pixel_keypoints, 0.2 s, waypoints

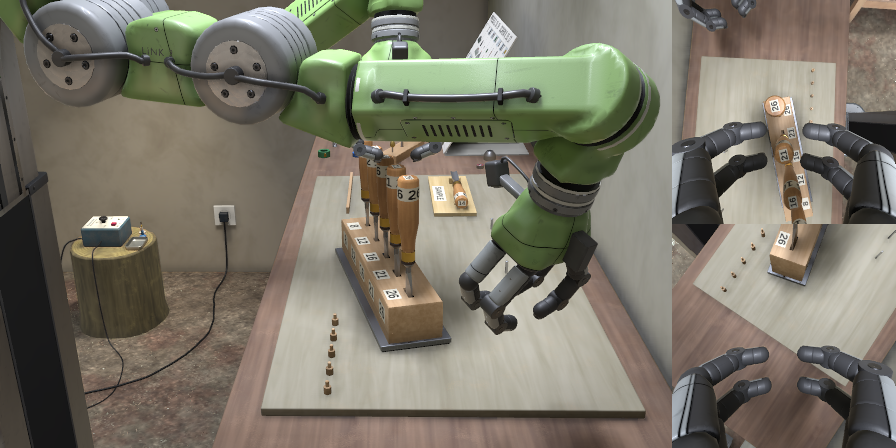R 180 90 809, -15 77 62, 85 -22 48, 27, tips 18 -22 131, 18 21 131, -18 21 130, -18 -22 131. L 77 -76 983, 2 100 4, -100 2 4, 35, tips 18 25 131, 18 -25 131, -18 -25 131, -18 26 131. Base. Camera 535, -3 -93 -38

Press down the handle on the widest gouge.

R700485512644630507687607513t500492500i500509500m500508500r500492500 L562250501544394501583392501t500499500i500501499m500500500r500500499 B500500500
